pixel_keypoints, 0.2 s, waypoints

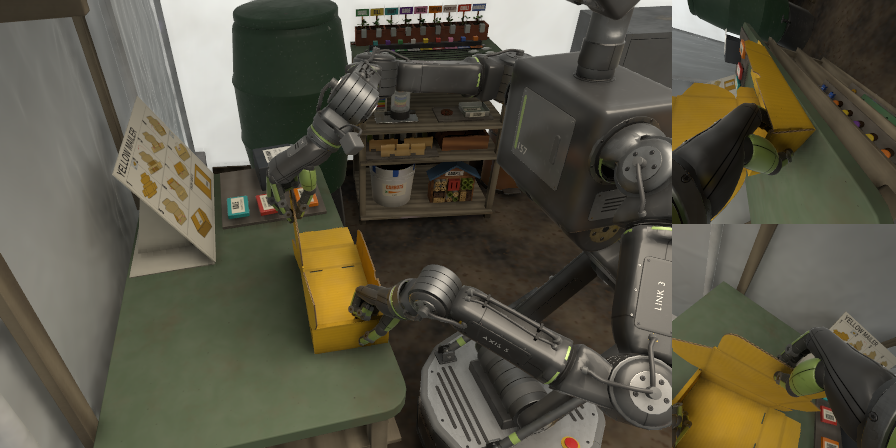R -75 -20 842, 0 81 58, -99 8 -12, 0, tips 15 39 124, 24 51 125, 6 52 125, -11 43 56, -22 41 51. L 51 206 890, -47 79 39, 19 52 -83, 6, tips 14 -38 123, 23 -59 124, 6 -59 124, -10 -43 54, -22 -42 50. Base. Camera 1504, -3 -81 -59

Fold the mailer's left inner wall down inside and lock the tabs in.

R453391501462482501451484501t503517493i497490496m500494497r500500500l501499501 L559600508528677511525666505t502493498i500501500m500502500r500501502l501500500 B500500500
